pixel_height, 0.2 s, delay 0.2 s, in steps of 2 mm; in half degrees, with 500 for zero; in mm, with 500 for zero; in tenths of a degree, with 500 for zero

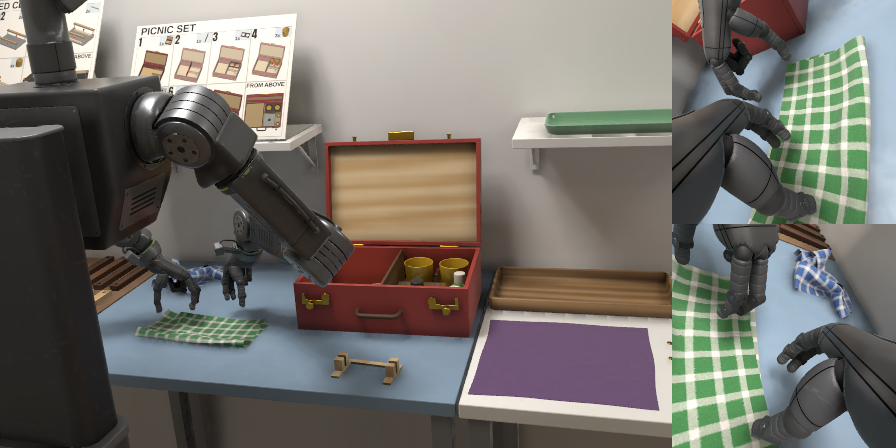R -270 611 1501, -5 99 -15, -49 11 87, 57, tips 12 4 105, 20 74 106, 5 74 106, -8 34 55, -18 33 50. L -399 612 1488, -8 99 -10, -94 -11 -32, 57, tips 13 -4 105, 20 -74 105, 5 -74 105, -8 -34 55, -18 -34 49. Base. Camera 1468, -2 29 96, 100 8 0

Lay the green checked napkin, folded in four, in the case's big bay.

R224300426510465497499t500501500i500500500r500500500l500500500 L178313425507535494499t500500500i500500500m500500500r500500500l500500499 B500500500
